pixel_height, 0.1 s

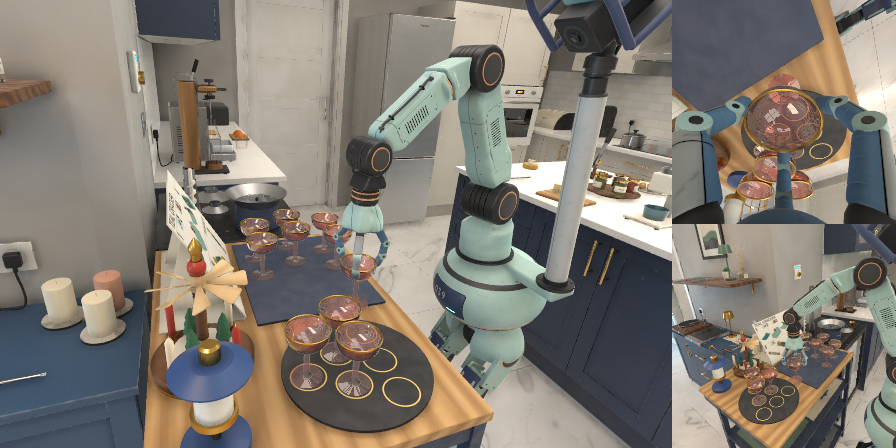R 77 427 805, -1 100 0, 77 1 -63, 79, tips 0 -48 147, 41 23 147, -41 23 147. Base. Camera 585, 2 38 92, 100 -6 0

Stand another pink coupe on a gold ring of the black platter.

R372272158499500499485t500513498i489491498m510490498
